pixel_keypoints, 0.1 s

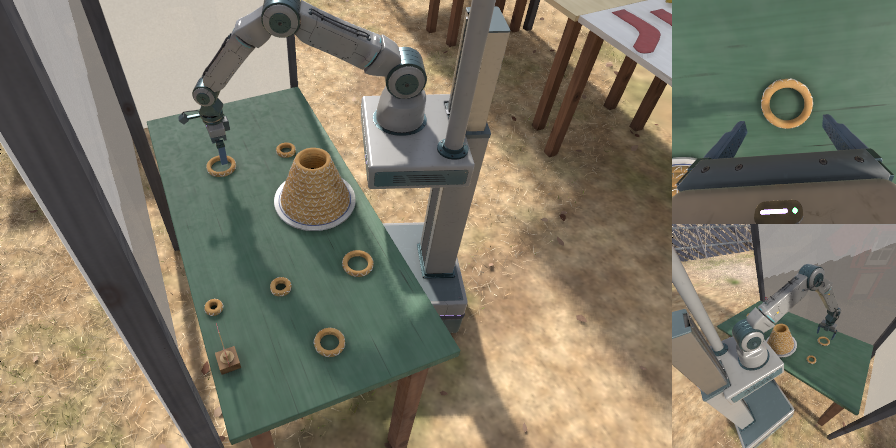R -382 -244 1726, 1 67 74, -37 -69 63, 110. Base. Camera 1207, 0 -66 -75

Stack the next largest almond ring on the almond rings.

R377355514388417512378379515
